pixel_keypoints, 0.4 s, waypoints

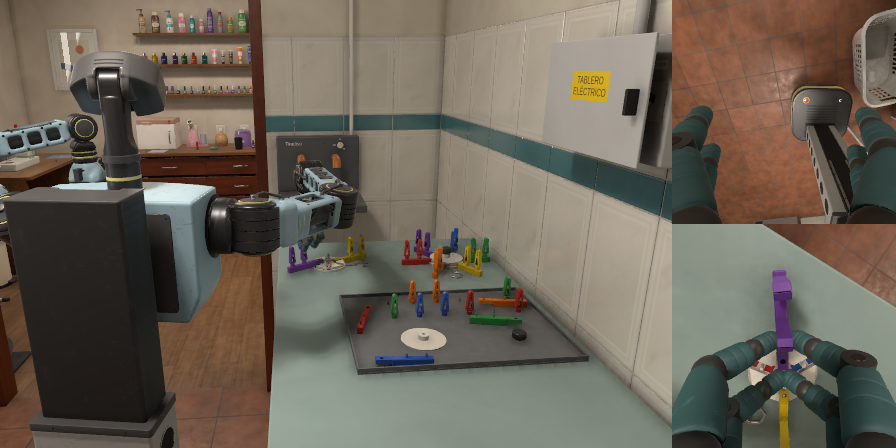R -81 62 1564, -2 95 32, -54 -28 80, 5, tips 19 -10 130, 19 11 131, -19 5 128, -19 -5 128. L -637 -30 1383, 1 96 28, 100 2 -10, 112, tips 19 66 131, 19 -66 131, -19 -66 131, -19 66 131. Base. Camera 582, -1 -96 -28

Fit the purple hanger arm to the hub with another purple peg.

R472477503473536505471534501t500523487i500463474m500472479r500528480 L251414500282482500234481500 B501500500
